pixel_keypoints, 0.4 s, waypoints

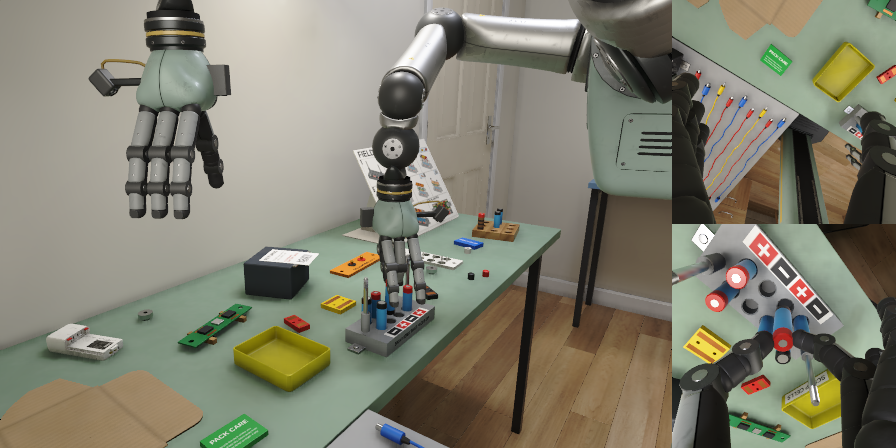R 98 97 831, 0 96 28, 22 27 -94, 13, tips 0 -17 144, 23 79 145, 0 13 146, -23 79 145. L -165 -41 531, 1 96 27, 13 -27 95, 126, tips 0 76 145, 23 -74 147, 0 -74 147, -23 -74 147. Base. Camera 428, -1 -96 -27

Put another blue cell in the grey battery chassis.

R556489503552583494556590508t500511496i500501500m500483493r500501500 L344280500379428500324466500
